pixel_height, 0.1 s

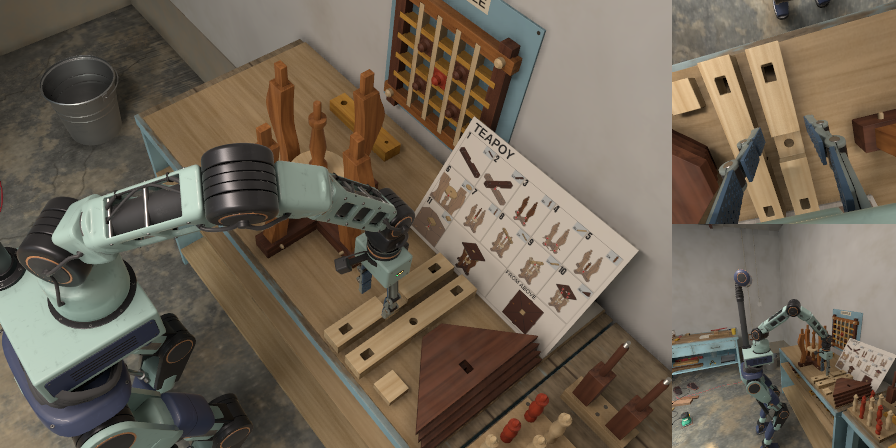R 97 1162 667, -1 100 0, -61 -1 79, 60. Base. Camera 1247, 1 81 59, 100 -1 0

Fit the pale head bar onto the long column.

R376301063500500499500 B500500500
